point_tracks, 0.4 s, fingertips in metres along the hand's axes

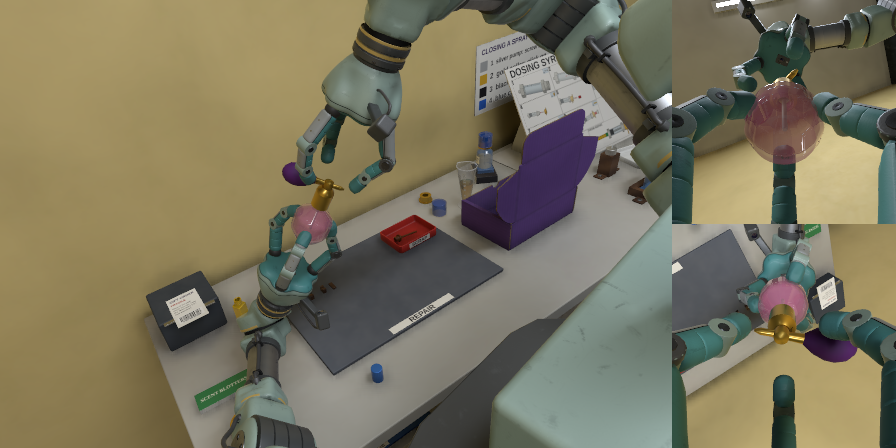R -4 -69 600, -33 74 59, -88 -46 9, 56, tips 0 -35 147, 31 18 147, -32 19 147. L -37 4 661, 37 -71 -60, 90 10 43, 43, tips 0 30 146, 26 -14 146, -25 -14 145. Base. Camera 668, -14 -82 -56
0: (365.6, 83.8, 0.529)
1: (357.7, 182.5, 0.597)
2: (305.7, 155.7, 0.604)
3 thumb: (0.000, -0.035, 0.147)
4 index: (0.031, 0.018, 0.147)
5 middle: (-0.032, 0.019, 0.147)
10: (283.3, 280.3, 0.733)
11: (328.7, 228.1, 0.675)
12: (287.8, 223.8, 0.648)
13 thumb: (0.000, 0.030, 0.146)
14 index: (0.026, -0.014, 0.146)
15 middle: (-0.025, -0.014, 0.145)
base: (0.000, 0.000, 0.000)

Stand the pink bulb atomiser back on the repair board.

0: (356.1, 110.4, 0.548)
1: (343.7, 200.0, 0.617)
2: (304.0, 179.3, 0.622)
3 thumb: (0.000, -0.025, 0.147)
4 index: (0.024, 0.013, 0.147)
5 middle: (-0.026, 0.015, 0.146)
10: (283.2, 280.1, 0.733)
11: (323.9, 227.4, 0.671)
12: (292.8, 224.1, 0.651)
13 thumb: (0.001, 0.007, 0.136)
14 index: (-0.002, 0.001, 0.131)
15 middle: (-0.001, 0.003, 0.132)
